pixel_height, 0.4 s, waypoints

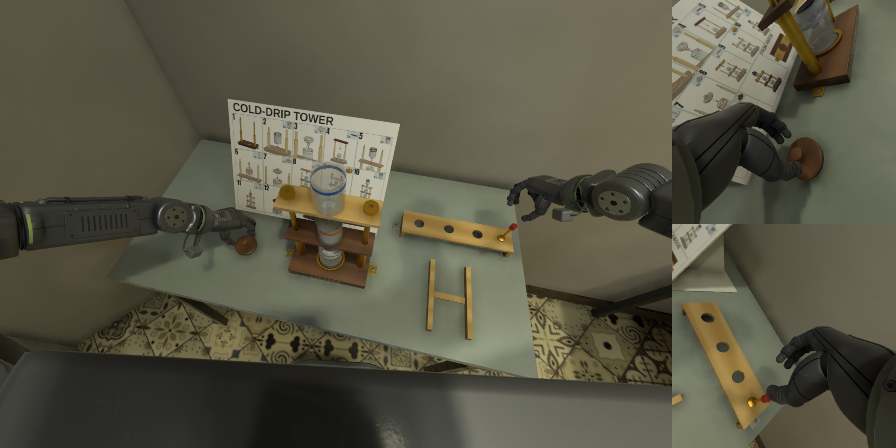R 406 501 344, -1 100 0, -23 0 97, 31, tips 12 17 104, 20 61 105, 5 61 105, -8 34 55, -18 33 50. L -245 628 341, 0 100 0, -83 0 -56, 34, tips 12 -16 105, 19 -63 106, 5 -63 105, -9 -34 56, -18 -33 50. Base. Head 3 59. Camera 680, 0 85 52, 100 0 0

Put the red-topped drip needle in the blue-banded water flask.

R519220123500500499499t500500500i500500500m500500500r499500500l500500500 L241237051500500500499t500500500i500500500r500500500l500500500 B500500500 E500500
